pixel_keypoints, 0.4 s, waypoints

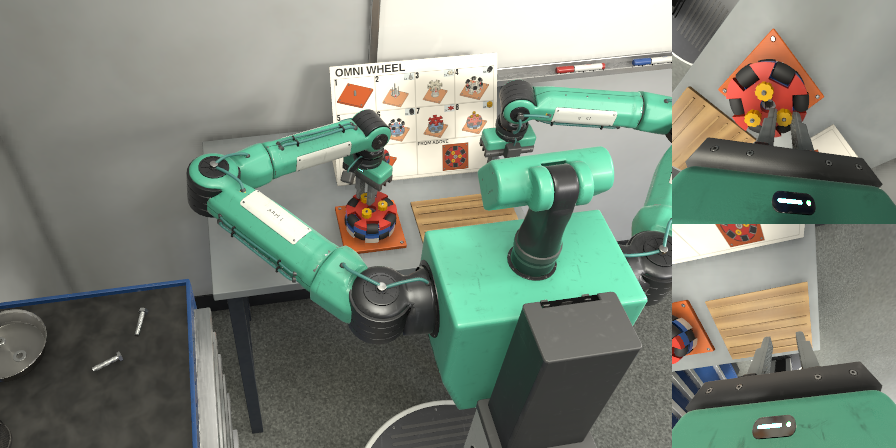R 381 -124 1693, -1 64 77, 99 -12 11, 35. L 70 -66 1723, -1 65 76, -75 -51 42, 21. Base. Camera 1362, 1 -65 -76

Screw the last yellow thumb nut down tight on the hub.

R671363500 L531403501520451501537465500 B500500500
